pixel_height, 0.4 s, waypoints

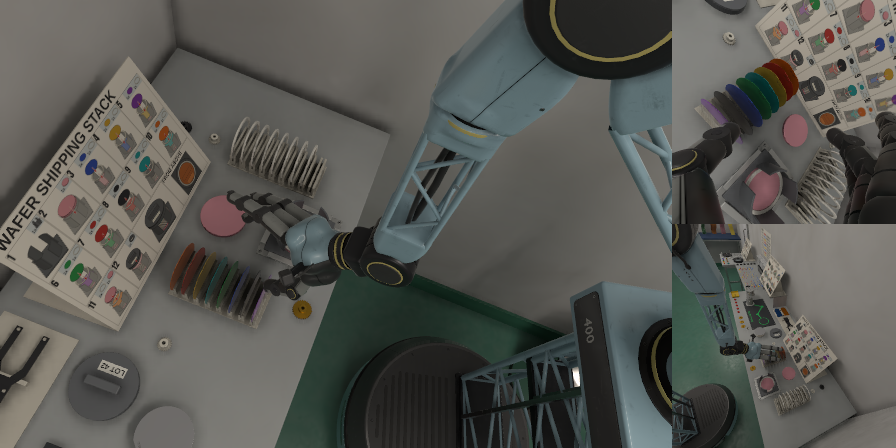R 25 841 348, -66 71 24, -36 -58 73, 111, tips 0 -68 176, 30 114 165, 0 66 178, -30 93 177. Camera 1008, 17 88 44, 98 -19 0

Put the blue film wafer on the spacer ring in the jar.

R244271148438567522501t500500500i500500500m500500500r500499500
